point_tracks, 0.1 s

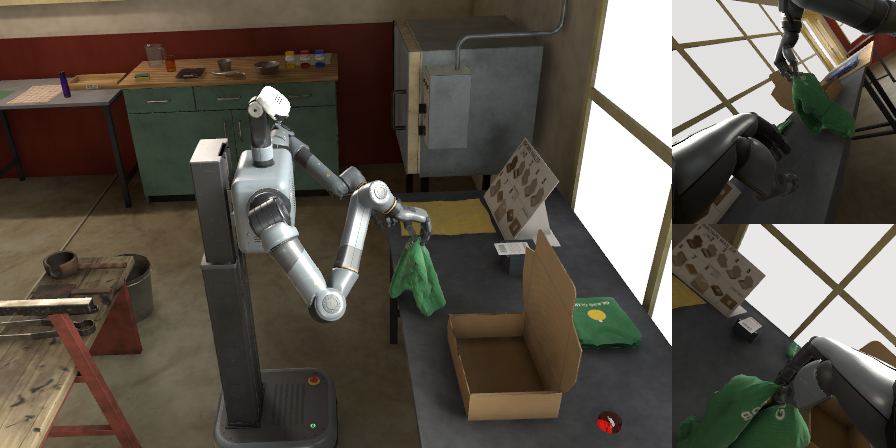R 257 43 1908, 24 84 48, 97 -24 -5, 0, tips 15 38 125, 24 52 125, 6 52 127, -13 48 121. L 174 2 2197, 37 93 8, -56 15 81, 30, tips 17 -24 124, 26 -70 124, 6 -70 124, -15 -70 121. Base. Camera 1210, -4 -87 -48
0: (411.6, 203.4, 1.850)
1: (415.4, 237.7, 1.909)
2: (421.8, 236.1, 1.908)
3: (0.015, 0.038, 0.125)
4: (0.024, 0.052, 0.125)
5: (0.006, 0.052, 0.127)
6: (-0.013, 0.048, 0.121)
10: (372.1, 191.9, 2.187)
11: (379.9, 224.6, 2.217)
12: (388.8, 222.5, 2.177)
13: (0.017, -0.024, 0.124)
14: (0.026, -0.070, 0.124)
15: (0.006, -0.070, 0.124)
16: (-0.015, -0.070, 0.121)
base: (0.000, 0.000, 0.000)

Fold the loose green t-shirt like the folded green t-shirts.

0: (405.6, 202.4, 1.857)
1: (409.1, 236.8, 1.915)
2: (415.5, 235.3, 1.914)
3: (0.022, 0.076, 0.106)
4: (0.022, 0.033, 0.115)
5: (0.006, 0.038, 0.119)
10: (372.1, 191.9, 2.187)
11: (380.0, 224.6, 2.217)
12: (388.8, 222.5, 2.177)
14: (0.025, -0.070, 0.124)
16: (-0.014, -0.070, 0.121)
